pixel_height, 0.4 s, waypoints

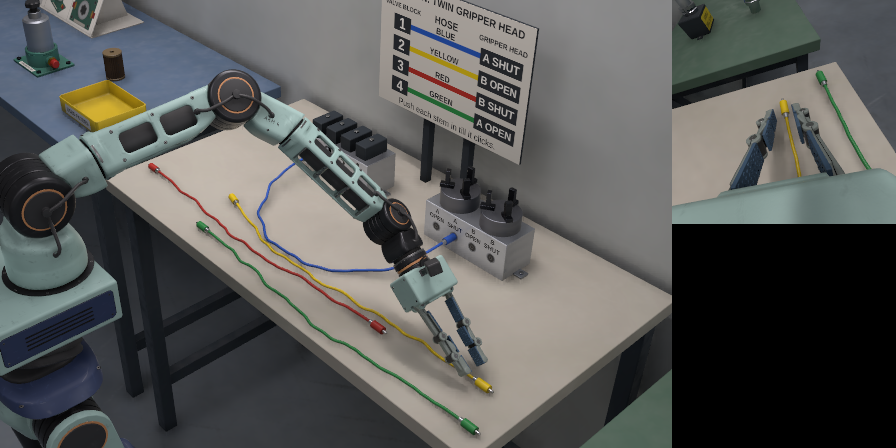R 233 1113 1185, 50 63 -60, -76 -1 -65, 30. Base. Camera 1156, 0 57 82, 100 0 0

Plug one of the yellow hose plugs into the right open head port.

R476374021500500500497
